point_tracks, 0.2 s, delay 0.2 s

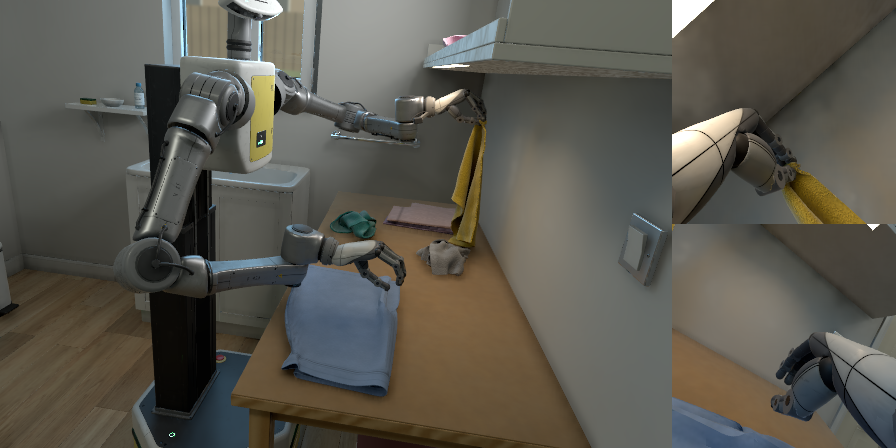R 130 131 1053, 64 75 16, 74 -55 -38, 24, tips 15 31 134, 25 71 135, 6 71 135, -11 71 132. L 449 -328 1399, 83 55 7, -52 72 47, 0, tips 16 -36 133, 25 -50 134, 8 -52 136, -11 -51 132. Base. Camera 1363, 8 -94 -33
0: (358.2, 241.1, 1.034)
1: (383.5, 284.2, 1.062)
2: (398.5, 274.6, 1.045)
3: (0.015, 0.031, 0.134)
4: (0.025, 0.071, 0.135)
5: (0.006, 0.071, 0.135)
6: (-0.011, 0.071, 0.132)
10: (449.0, 94.5, 1.391)
11: (478.5, 119.4, 1.404)
12: (482.8, 114.0, 1.395)
13: (0.016, -0.036, 0.133)
14: (0.025, -0.050, 0.134)
15: (0.008, -0.052, 0.136)
16: (-0.011, -0.051, 0.132)
base: (0.000, 0.000, 0.000)

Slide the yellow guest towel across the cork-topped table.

0: (358.0, 241.0, 1.034)
1: (383.4, 284.0, 1.062)
2: (398.4, 274.5, 1.045)
4: (0.024, 0.071, 0.135)
6: (-0.011, 0.070, 0.132)
10: (449.8, 94.4, 1.391)
11: (479.6, 119.0, 1.403)
12: (483.9, 113.6, 1.393)
13: (0.019, -0.066, 0.120)
14: (0.019, -0.033, 0.126)
15: (0.005, -0.041, 0.130)
16: (-0.011, -0.052, 0.132)
